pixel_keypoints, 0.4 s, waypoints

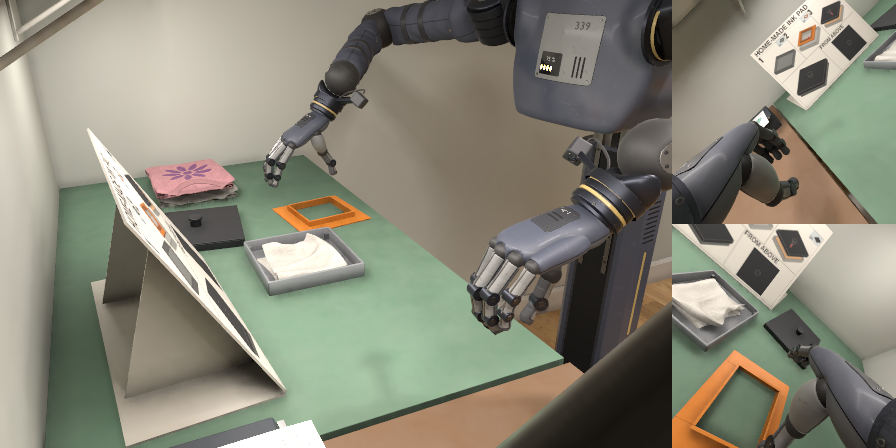R -67 -97 1232, 2 92 40, -87 21 -44, 96, tips 15 -22 117, 21 116 118, 4 117 119, -13 117 115, -28 114 95. L 190 97 647, -15 92 36, 97 6 23, 35, tips 15 -22 124, 21 -72 126, 4 -72 125, -13 -73 122, -28 -74 109. Camera 483, -2 -92 -40

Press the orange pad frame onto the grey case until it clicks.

R481385510504458509459473511t500500500i500500500m500501500r500500500l500500500 L699480500689630499649628500t500500500i500500500l500500500
